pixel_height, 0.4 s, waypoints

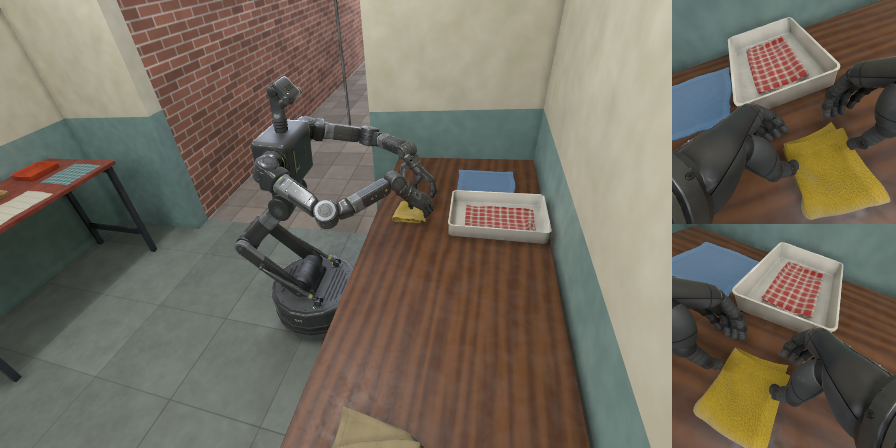R 242 915 1330, 1 91 41, 94 12 -31, 47, tips 15 16 124, 21 78 125, 4 78 125, -13 78 122, -28 81 110. L 275 916 1423, -23 91 -34, -94 -13 31, 46, tips 15 -16 124, 21 -77 125, 4 -78 125, -13 -78 122, -27 -80 109. Base. Camera 986, -8 58 81, 99 13 0

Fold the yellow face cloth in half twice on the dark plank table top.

R416203093500500500505t500497500i500503500m500502500r500503500l500503500 L420191094500500500506t500503500i500496500m500498500r500496500l500498500 B500500500
